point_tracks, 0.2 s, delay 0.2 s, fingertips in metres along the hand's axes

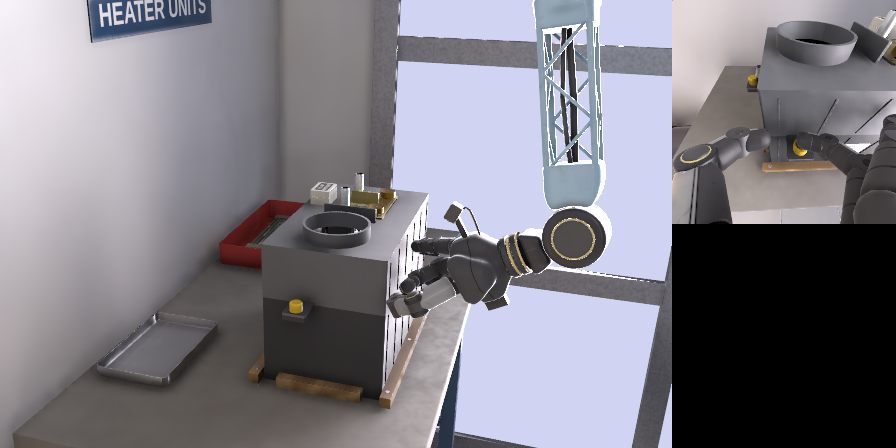R 95 107 1070, -82 34 46, 36 -32 87, 31, tips 0 -29 158, 30 125 157, 0 26 160, -30 120 161. Base. Camera 651, 2 -94 -35
0: (469.5, 269.3, 1.015)
1: (392.9, 300.7, 1.048)
2: (402.4, 286.9, 1.092)
3 thumb: (0.000, -0.029, 0.158)
4 index: (0.030, 0.125, 0.157)
5 middle: (0.000, 0.026, 0.160)
6 ring: (-0.030, 0.120, 0.161)
base: (0.000, 0.000, 0.000)

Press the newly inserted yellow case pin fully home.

0: (469.3, 276.0, 1.017)
1: (393.1, 307.4, 1.050)
2: (402.4, 293.5, 1.094)
3 thumb: (0.000, -0.028, 0.158)
4 index: (0.030, 0.126, 0.156)
6 ring: (-0.030, 0.126, 0.156)
